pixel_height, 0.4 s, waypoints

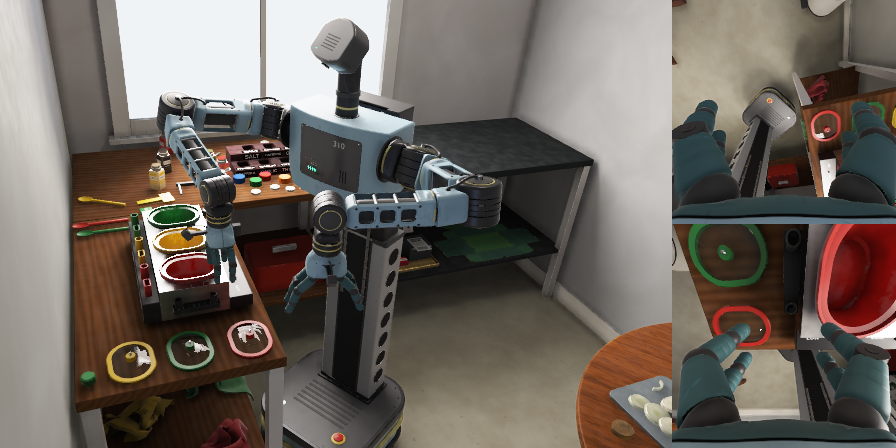R -241 848 1235, 0 100 1, -37 -1 93, 73, tips 19 -43 131, 19 46 131, -19 47 131, -19 -46 131. L 21 761 998, 0 100 0, -99 0 -14, 112, tips 19 76 126, 19 -75 126, -19 -75 126, -19 75 126. Base. Camera 1013, 3 49 87, 100 -6 0

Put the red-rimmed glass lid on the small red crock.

R250288148499499500469t500512500i500481500m500481500r500518500 L323302252i500500500m500500499r500500500
